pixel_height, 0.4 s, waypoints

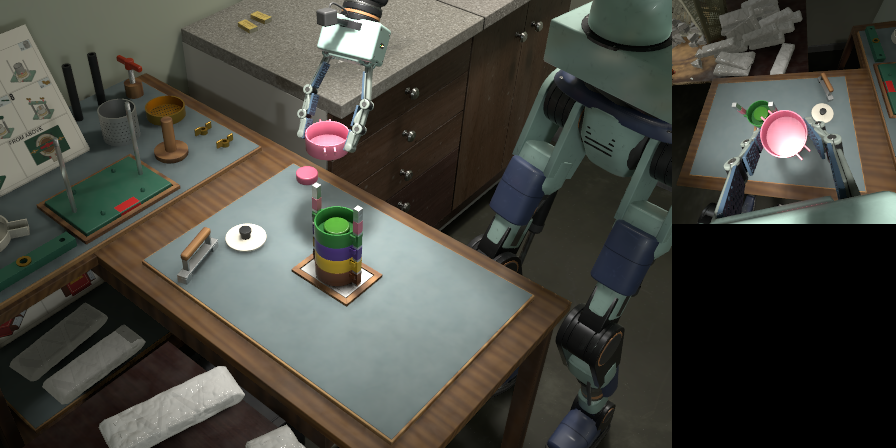R -11 735 1076, -27 80 -54, -90 0 44, 70. Base. Camera 955, 0 65 76, 100 0 0

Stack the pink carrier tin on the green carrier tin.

R322130238499467500497
